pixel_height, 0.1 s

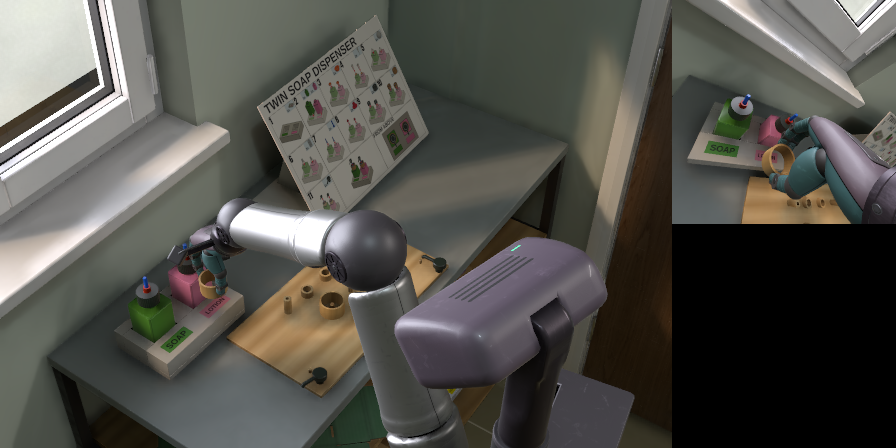R -226 1199 1192, 1 100 0, -54 0 84, 40, tips 15 19 124, 23 74 125, 5 73 125, -10 43 56, -22 41 51. Base. Camera 1354, -1 67 74, 100 1 0

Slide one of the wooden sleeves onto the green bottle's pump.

R176262198500483500485t504534489i498481495m500484494r500500500l500500500
